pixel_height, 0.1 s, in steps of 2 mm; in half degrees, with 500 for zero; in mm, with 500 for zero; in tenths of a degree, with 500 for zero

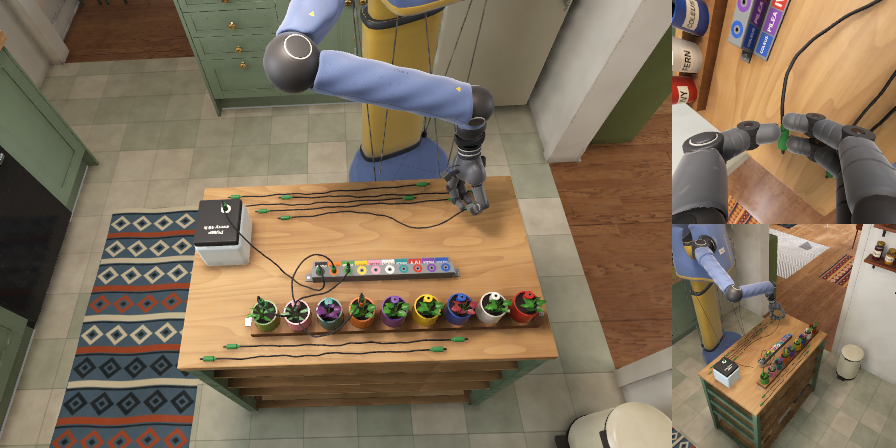R 331 1099 679, 12 93 -36, -40 38 84, 4, tips 0 -15 159, 15 7 161, -15 14 160. Base. Camera 2071, -4 87 50, 100 4 0

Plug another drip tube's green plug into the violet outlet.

R453214494476484511496t500506496i500494497m500495497
